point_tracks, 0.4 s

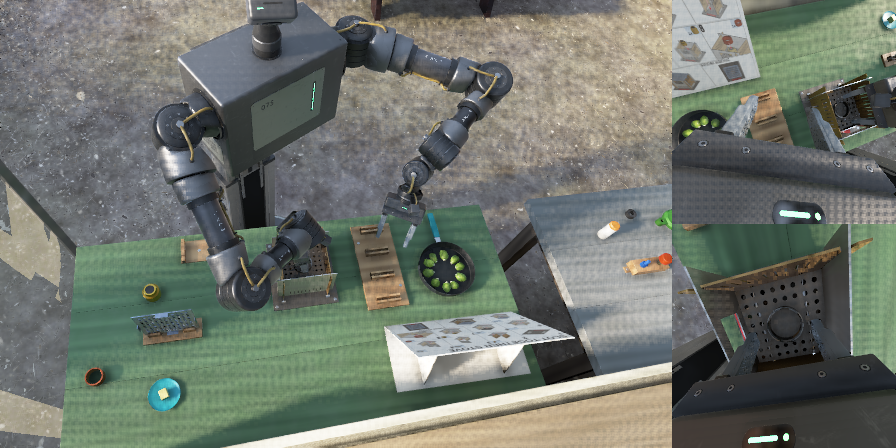R -103 104 1448, 6 45 89, 18 88 -45, 74. L 160 39 1307, -27 85 44, -94 -33 6, 70. Base. Camera 1460, 11 -47 -87
0: (297.1, 240.4, 1.341)
1: (300.1, 242.8, 1.469)
2: (304.5, 269.9, 1.427)
10: (406.1, 199.6, 1.254)
11: (376.5, 231.3, 1.309)
12: (406.7, 242.0, 1.304)
base: (0.000, 0.000, 0.000)

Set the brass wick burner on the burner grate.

0: (293.3, 237.5, 1.284)
1: (298.6, 241.6, 1.411)
2: (300.5, 268.1, 1.370)
10: (406.1, 199.6, 1.254)
11: (376.6, 231.3, 1.310)
12: (406.7, 242.0, 1.304)
